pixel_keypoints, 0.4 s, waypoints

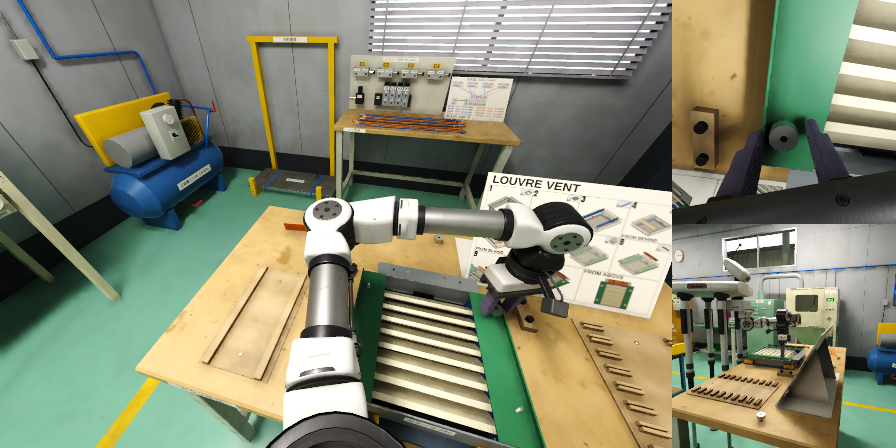R 346 179 518, 0 78 63, -99 8 -10, 40. Base. Head 0 39. Camera 549, 0 -78 -63

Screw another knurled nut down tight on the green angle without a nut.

R684540482668595490644604479 B500500500
